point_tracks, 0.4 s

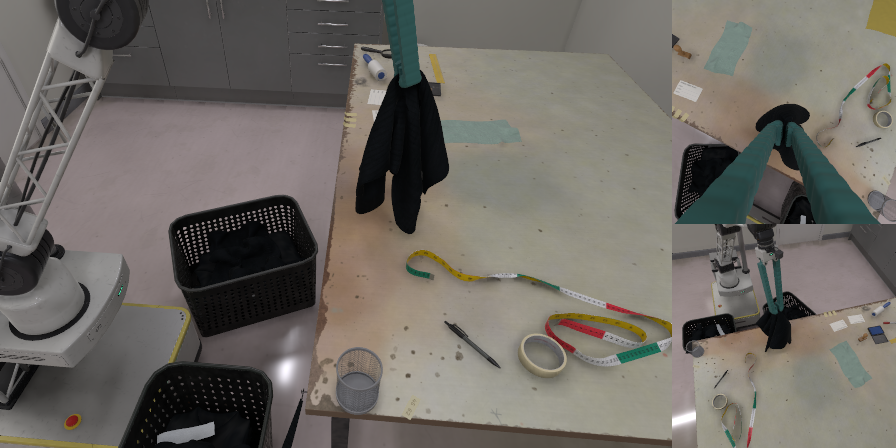R 153 -329 937, 24 67 71, 27 65 -71, 5. Camera 1617, 1 -73 -68
0: (398.1, 15.2, 0.853)
1: (403.5, 68.6, 0.946)
2: (408.0, 73.3, 0.928)

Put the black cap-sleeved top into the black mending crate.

0: (378.2, 13.5, 0.875)
1: (384.2, 66.0, 0.969)
2: (388.0, 70.6, 0.951)
